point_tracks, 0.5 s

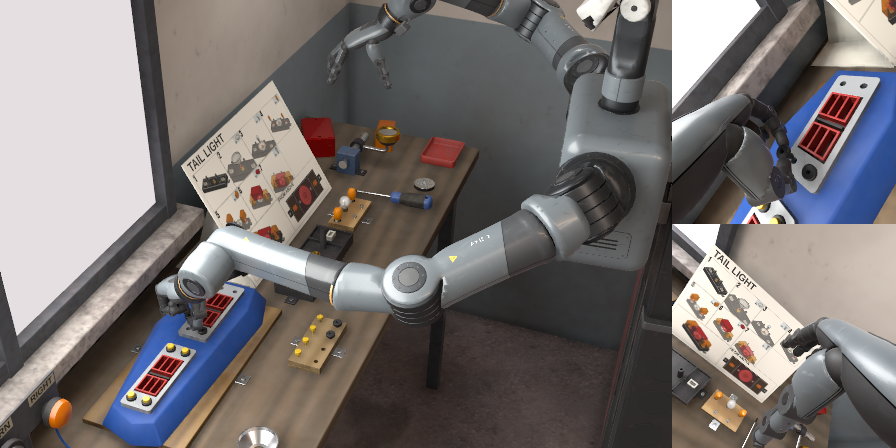R 50 -302 1909, -1 83 56, -96 -16 23, 96, tips 17 -13 122, 29 106 123, 6 107 125, -18 107 121. L -276 178 1696, -3 80 60, 65 47 -60, 5, tips 17 -31 107, 25 -59 109, 6 -45 65, -13 -42 58. Base. Camera 1181, 1 -83 -56
0: (360.0, 24.2, 1.842)
1: (385.8, 82.2, 1.896)
2: (332.2, 75.3, 1.922)
3: (0.017, -0.013, 0.122)
4: (0.029, 0.106, 0.123)
5: (0.006, 0.107, 0.125)
6: (-0.018, 0.107, 0.121)
10: (181.7, 269.2, 1.624)
11: (189.9, 322.6, 1.688)
12: (182.6, 315.5, 1.703)
13: (0.017, -0.031, 0.107)
14: (0.025, -0.059, 0.109)
15: (0.006, -0.045, 0.065)
16: (-0.013, -0.042, 0.058)
base: (0.000, 0.000, 0.000)

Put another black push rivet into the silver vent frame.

0: (360.2, 24.1, 1.841)
1: (386.0, 82.1, 1.896)
2: (332.4, 75.3, 1.922)
10: (180.1, 269.4, 1.624)
11: (187.2, 322.2, 1.690)
12: (181.3, 316.5, 1.702)
13: (0.018, -0.034, 0.106)
14: (0.025, -0.055, 0.107)
